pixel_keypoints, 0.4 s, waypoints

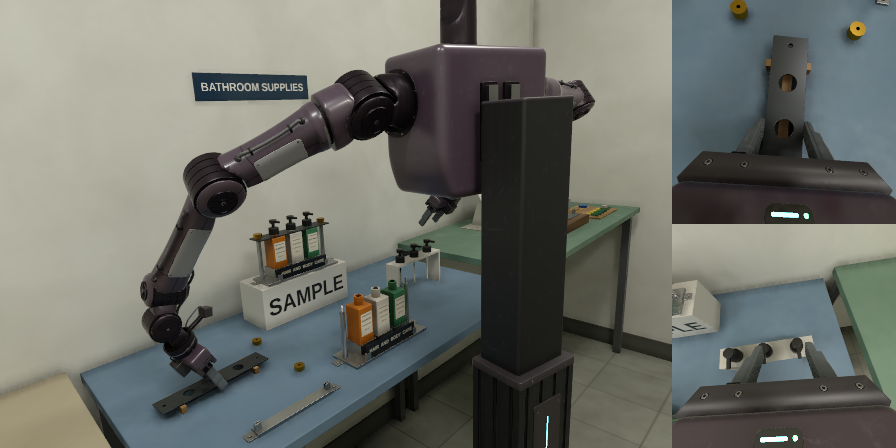R 321 -13 1511, -34 66 67, 78 -19 59, 60. L -289 366 1037, 38 76 53, 73 11 -68, 53. Base. Camera 589, -7 -97 -22

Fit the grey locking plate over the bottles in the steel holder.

R609456500 L355654498390709500375695495 B500500500
